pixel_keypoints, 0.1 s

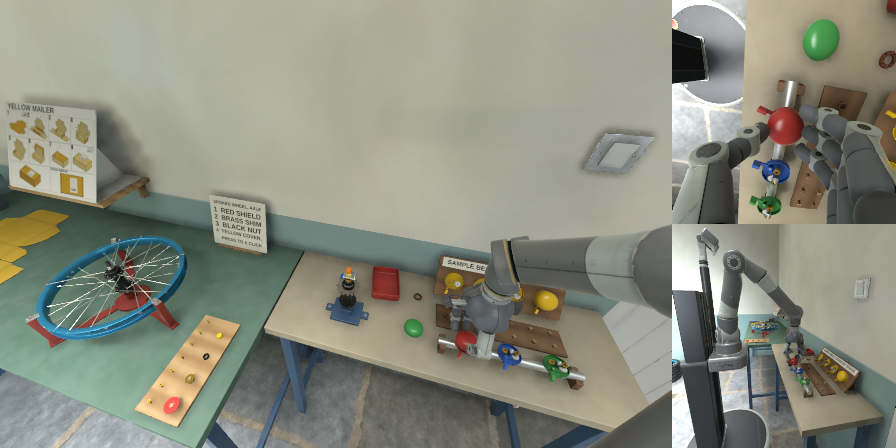R 342 288 685, 0 78 62, 17 -61 77, 43, tips 0 -32 176, 30 28 177, 0 35 178, -30 27 178. Base. Camera 735, 0 -78 -62

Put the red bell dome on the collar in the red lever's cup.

R648624501630676514633655488t500505499i500501500m500493498r500500500 B500500500
